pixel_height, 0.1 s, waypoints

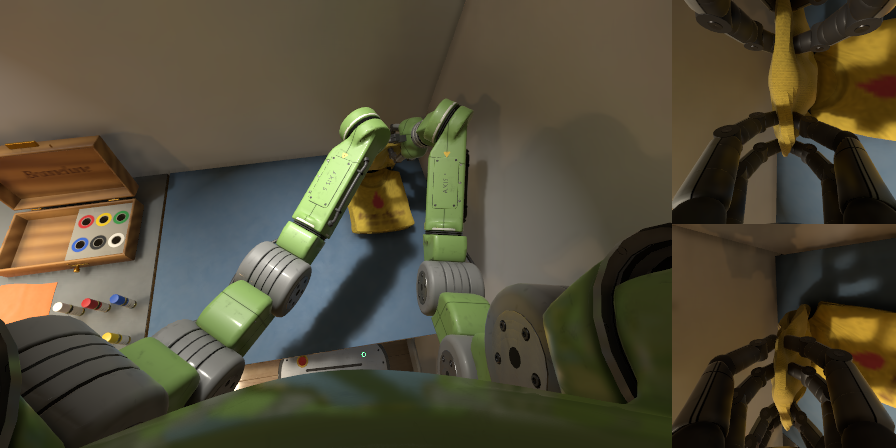R 167 613 554, -19 82 54, 13 57 -81, 1, tips 19 -12 146, 18 5 143, -18 9 145, -18 -11 146. L 59 613 538, 2 82 57, 12 57 -81, 3, tips 18 11 145, 18 -8 145, -18 -7 144, -18 10 144. Base. Head -6 63. Camera 785, 0 89 45, 100 0 0

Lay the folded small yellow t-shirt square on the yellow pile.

R396148168501499501499t500511495i500489496m500484493r500518492 L357153167499500500497t501479488i500532480m500530481r500469481 B500501500
